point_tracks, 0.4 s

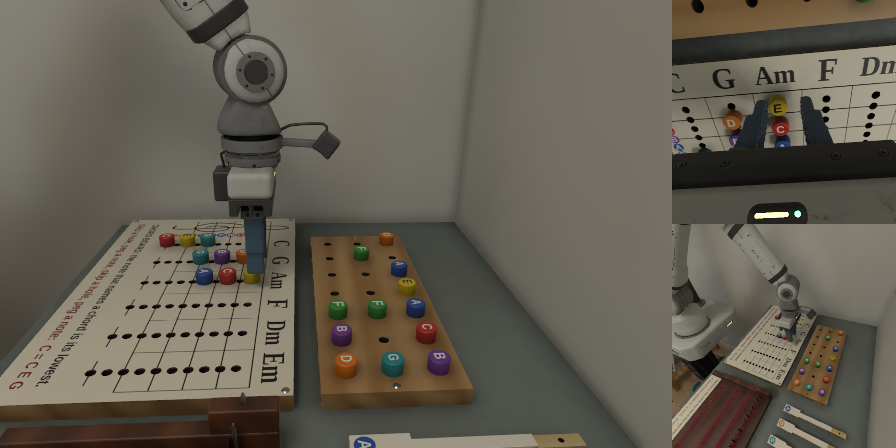R -99 40 616, -2 93 37, 7 37 -93, 34. Camera 305, 2 -93 -37
0: (252.2, 161.3, 0.571)
1: (257.6, 246.1, 0.640)
2: (254.4, 264.5, 0.591)

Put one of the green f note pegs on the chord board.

0: (307.4, 168.8, 0.527)
1: (306.9, 259.0, 0.596)
2: (307.9, 280.0, 0.547)
